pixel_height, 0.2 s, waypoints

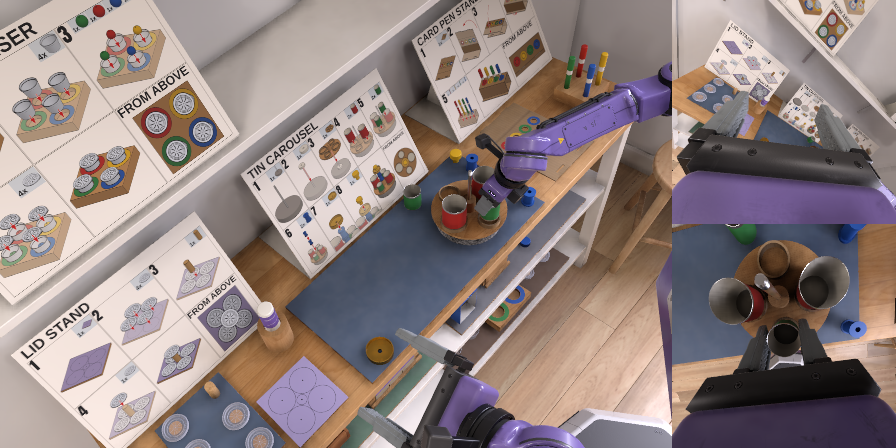R 183 1060 840, -24 94 24, 71 0 71, 41. L -35 695 296, -72 26 65, 51 -44 74, 94. Camera 1173, -12 79 61, 99 15 0

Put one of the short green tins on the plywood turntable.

R488203109500500500491 L389376478500500500500
